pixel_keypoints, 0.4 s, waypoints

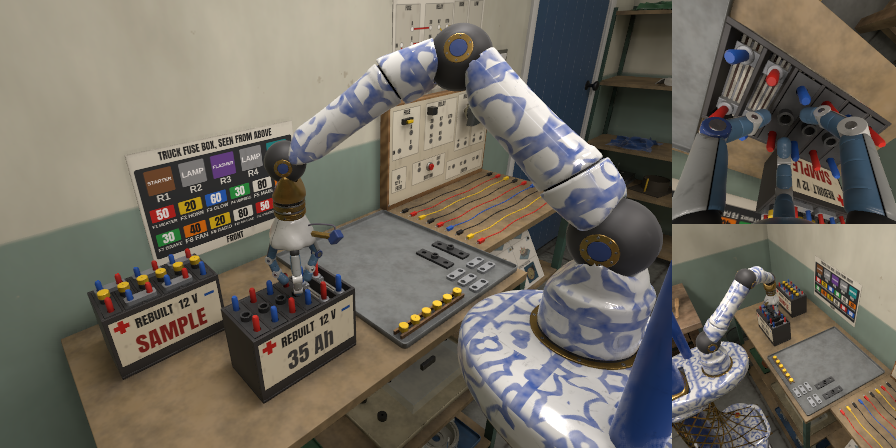R -80 114 849, 3 89 46, -77 32 -56, 38, tips 0 -26 146, 26 15 146, -22 13 146. Base. Camera 666, -4 -89 -45

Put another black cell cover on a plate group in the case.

R454489491469562487448577491t500500500i497498500m500500500 B500500500
